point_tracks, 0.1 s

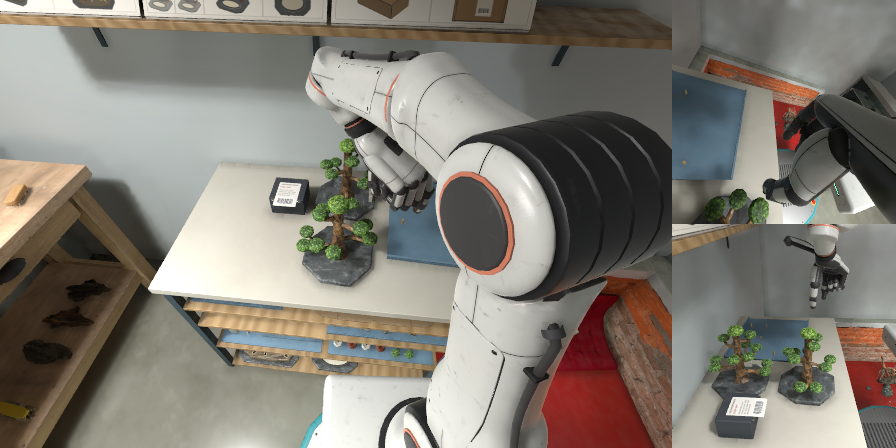R 138 -59 680, 6 57 82, 85 40 -34, 52, tips 22 16 176, 21 117 178, 9 62 105, -14 57 94, -31 55 84. Base. Camera 786, 0 -65 -76
0: (402.4, 157.5, 0.582)
1: (381.5, 191.2, 0.692)
2: (410.7, 203.1, 0.668)
3: (0.022, 0.016, 0.176)
4: (0.021, 0.117, 0.178)
5: (0.009, 0.062, 0.105)
6: (-0.014, 0.057, 0.094)
7: (-0.031, 0.055, 0.084)
base: (0.000, 0.000, 0.000)

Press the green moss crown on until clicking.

done
